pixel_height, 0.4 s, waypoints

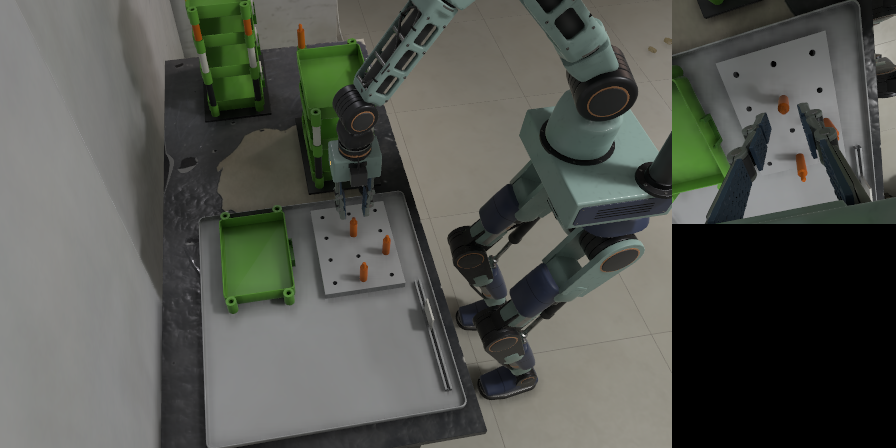R 27 1009 809, 0 100 1, 99 -1 16, 38. Base. Camera 1128, -1 80 60, 100 1 0

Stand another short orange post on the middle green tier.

R353223062500500500501
